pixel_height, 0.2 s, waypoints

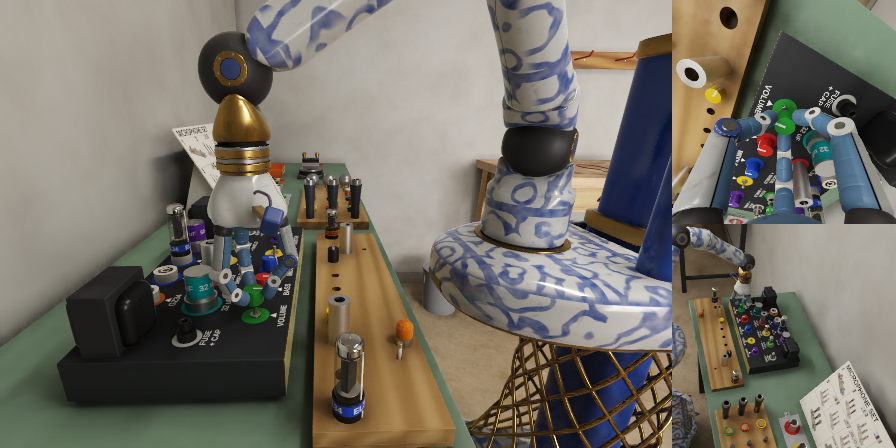R -102 216 385, 1 100 0, -100 1 2, 21, tips 0 -17 147, 17 10 147, -16 10 147. Base. Camera 318, 0 32 95, 100 -1 0

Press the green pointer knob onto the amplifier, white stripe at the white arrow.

R254291094500500500486t500504499i496498499m504497498 B501500499
